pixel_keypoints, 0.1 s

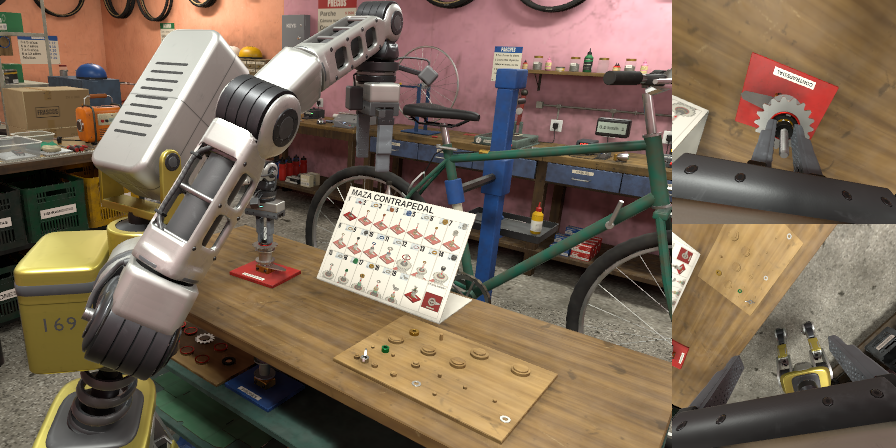R 59 -111 891, -3 95 31, 21 31 -93, 110. L -213 43 1619, -3 95 31, -90 -16 40, 21. Base. Camera 661, 3 -95 -31

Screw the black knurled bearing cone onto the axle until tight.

R538287500 L428463500426519497432521502 B500500500
